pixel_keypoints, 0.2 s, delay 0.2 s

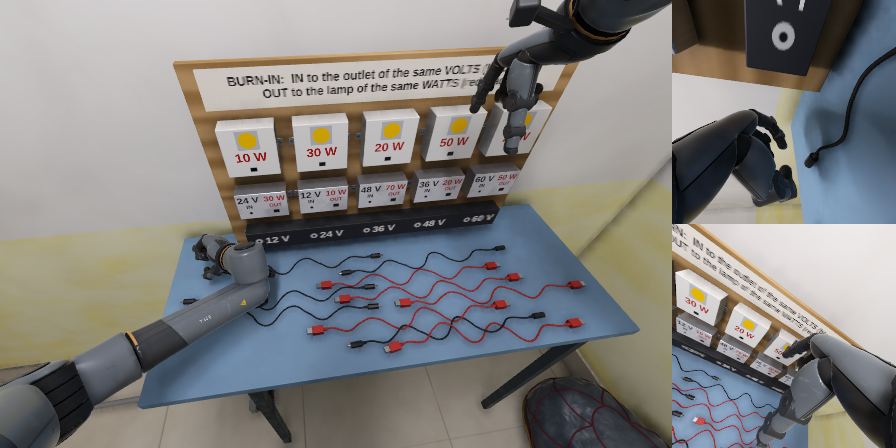R 231 -146 427, -1 70 72, 3 -72 70, 71, tips 17 -13 122, 29 105 124, 6 44 75, -13 40 67. L -340 105 767, -70 56 45, 32 80 -50, 12, tips 17 -26 108, 26 -66 109, 6 -44 75, -13 -40 67. Base. Camera 671, 0 -70 -72

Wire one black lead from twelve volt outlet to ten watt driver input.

R699201502t500500500i500500500m500500500r500500500 L394522502370569500369549505t500500500i500499500m500500501r500500500 B500500500
